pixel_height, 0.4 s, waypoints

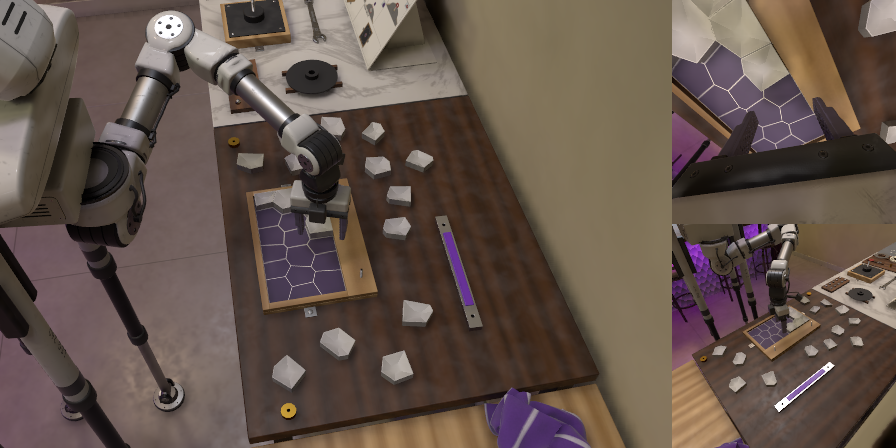R -26 1080 838, 1 100 0, 99 -1 -16, 75. Base. Camera 1154, 0 78 62, 100 0 0

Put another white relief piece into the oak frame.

R329274074500569501500 B500500500
